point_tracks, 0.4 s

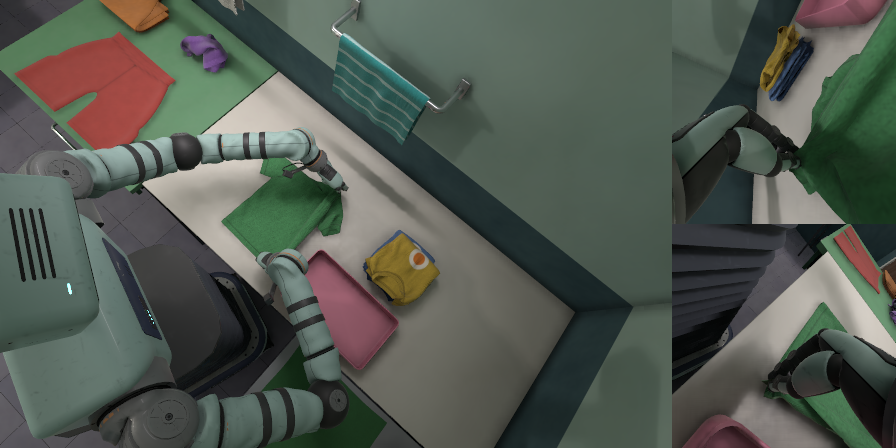R -178 130 1008, 6 44 90, -73 -59 33, 0, tips 12 34 105, 18 40 105, 3 40 106. L 7 -105 1085, 22 24 95, -77 -55 32, 0, tips 13 -32 105, 19 -43 106, 3 -40 104. Base. Camera 1037, 10 -31 -95
0: (260.6, 254.3, 0.901)
1: (273.4, 272.1, 1.005)
2: (268.5, 267.6, 1.012)
3: (0.012, 0.034, 0.105)
4: (0.018, 0.040, 0.105)
5: (0.003, 0.040, 0.106)
10: (327.7, 173.2, 0.971)
11: (334.7, 186.2, 1.088)
12: (339.9, 189.7, 1.082)
13: (0.013, -0.032, 0.105)
14: (0.019, -0.043, 0.106)
15: (0.003, -0.040, 0.104)
base: (0.000, 0.000, 0.000)

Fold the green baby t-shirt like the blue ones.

0: (260.5, 254.3, 0.901)
1: (273.3, 272.2, 1.005)
2: (268.5, 267.6, 1.012)
3: (0.019, 0.072, 0.081)
4: (0.014, 0.016, 0.090)
5: (0.005, 0.025, 0.097)
10: (330.4, 176.6, 0.987)
11: (334.8, 188.6, 1.105)
12: (340.0, 192.2, 1.099)
13: (0.018, -0.070, 0.082)
14: (0.015, -0.018, 0.091)
15: (0.004, -0.030, 0.098)
